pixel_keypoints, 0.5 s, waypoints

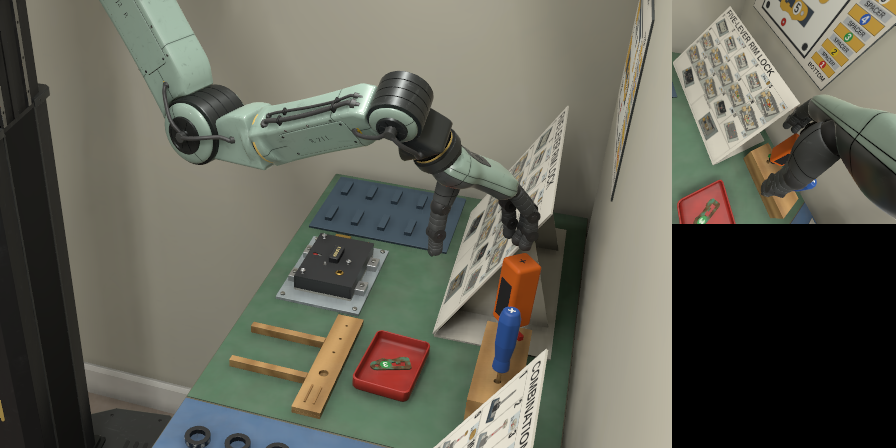R 197 19 1251, 2 85 53, 96 -17 23, 100, tips 20 -2 149, 27 116 151, 5 119 150, -16 119 145. Base. Camera 899, 4 -86 -52

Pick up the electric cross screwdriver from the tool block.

R692408483657532479703512486t500518500i501480500m500479500r500480500 B500500500
